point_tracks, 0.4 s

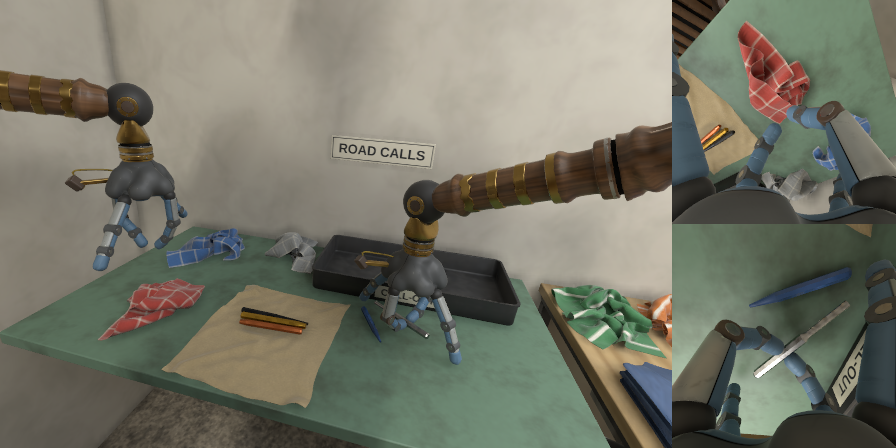R 152 221 731, -6 93 36, 76 -19 62, 9, tips 0 -14 163, 128 0 171, 0 15 162, -122 0 174. L -411 37 740, -5 93 36, -100 -8 6, 18, tips 0 19 179, 146 0 158, 0 -19 179, -143 0 160. Base. Camera 485, 6 -93 -36
0: (412.1, 275.9, 0.687)
1: (400.0, 326.4, 0.721)
2: (408.5, 321.3, 0.740)
3: (0.000, -0.014, 0.163)
4: (0.128, 0.000, 0.171)
5: (0.000, 0.015, 0.162)
6: (-0.122, 0.000, 0.174)
10: (141.3, 187.1, 0.697)
11: (141.5, 238.9, 0.741)
12: (157.8, 240.3, 0.739)
13: (0.000, 0.019, 0.179)
14: (0.146, 0.000, 0.158)
15: (0.000, -0.019, 0.179)
16: (-0.143, 0.000, 0.160)
base: (0.000, 0.000, 0.000)

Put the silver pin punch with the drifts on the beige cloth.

0: (410.2, 275.0, 0.686)
1: (399.7, 325.0, 0.723)
2: (405.4, 321.4, 0.735)
3: (0.000, -0.011, 0.161)
4: (0.121, 0.000, 0.174)
5: (0.000, 0.011, 0.160)
6: (-0.122, 0.000, 0.175)
10: (141.3, 187.2, 0.697)
11: (141.5, 239.0, 0.741)
12: (157.9, 240.4, 0.739)
13: (0.000, 0.018, 0.178)
14: (0.145, 0.000, 0.158)
16: (-0.146, 0.000, 0.157)
